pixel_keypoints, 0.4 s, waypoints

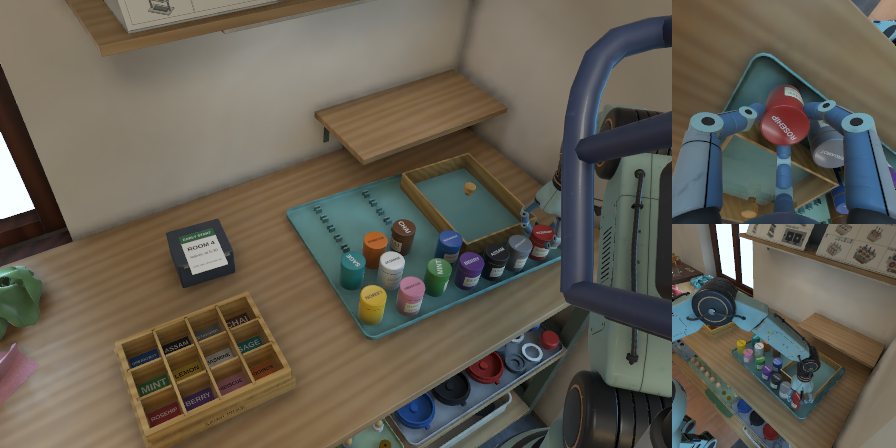R 482 21 1293, -5 70 71, -82 37 -43, 46, tips 0 -31 146, 28 16 146, -27 15 146. Base. Camera 974, 5 -71 -71

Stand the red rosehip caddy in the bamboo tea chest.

R726443486715495485700507489t500530486i463478477m537480477
